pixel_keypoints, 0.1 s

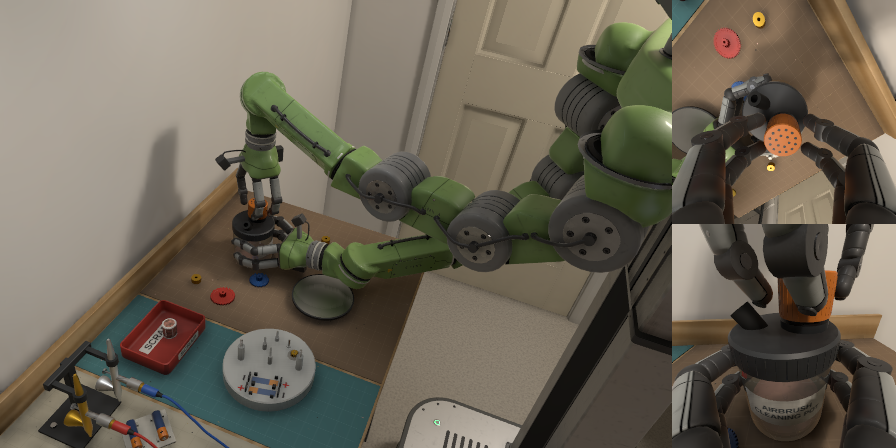R -190 30 1213, -93 -22 30, 38 -53 76, 73, tips 19 -44 147, 18 45 146, -18 46 146, -18 -45 146. L -167 -40 1178, -12 79 60, -49 -58 66, 41, tips 19 28 146, 18 -29 146, -18 -29 146, -18 29 146. Base. Camera 828, 12 -79 -60

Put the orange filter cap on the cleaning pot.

R462538500404534505421505495t500530494i502455487m502454487r502545486 L423398500412463492431478508t500499501i500500500r500500501 B500500500
